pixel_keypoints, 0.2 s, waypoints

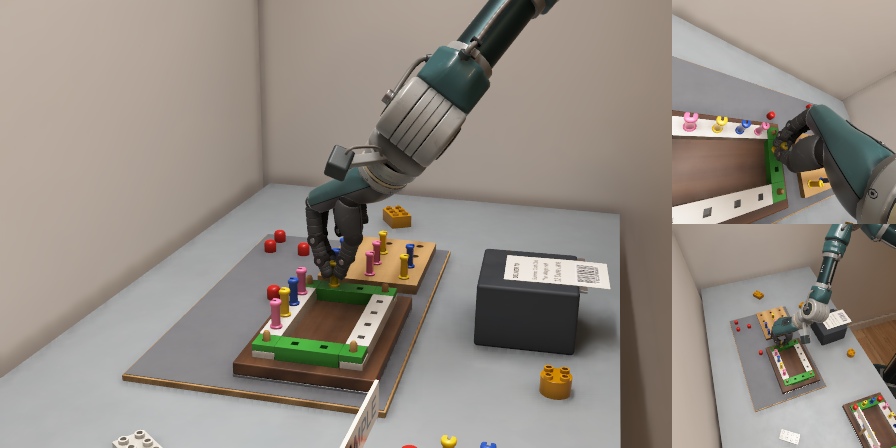R 0 50 1007, -1 92 38, -71 -28 65, 0, tips 15 40 124, 24 52 125, 6 55 125, -10 43 56, -22 42 51. Base. Camera 443, 0 -95 -33

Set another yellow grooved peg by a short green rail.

R500420500t500499500i500501500m500501500r500500500l501499501 B500500500
